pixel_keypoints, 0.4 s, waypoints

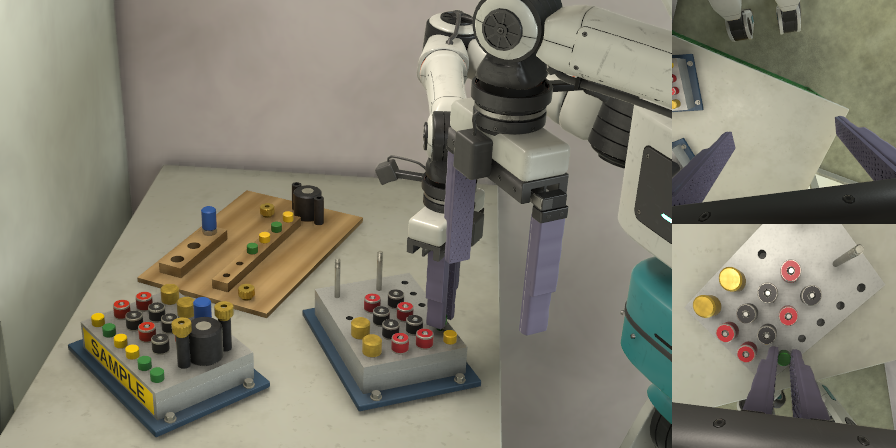R 140 120 1499, -1 88 47, 52 -40 75, 16. L 150 56 1062, -1 88 47, 40 44 -80, 128. Base. Camera 894, 1 -88 -47

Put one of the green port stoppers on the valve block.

R608525503598648505607633501 L666415500 B500500500
